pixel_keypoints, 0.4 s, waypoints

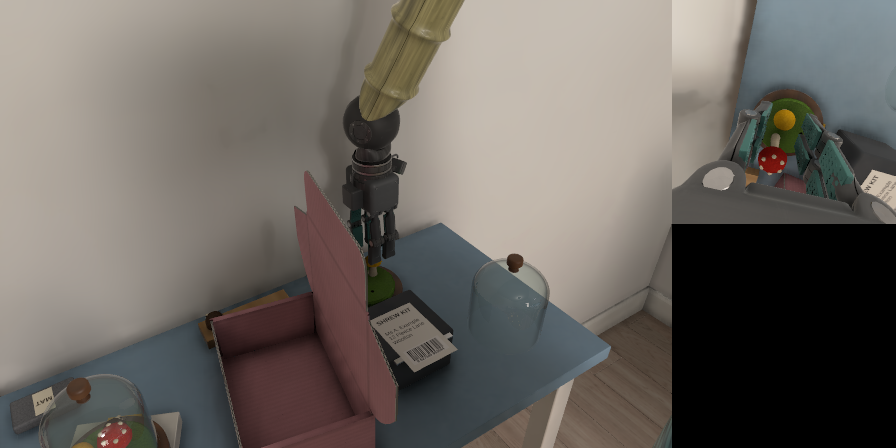R 64 35 943, 5 82 57, 52 46 -72, 42. Base. Camera 654, -5 -83 -56

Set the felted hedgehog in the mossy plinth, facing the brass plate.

R511331412499426417531442424 B500500500
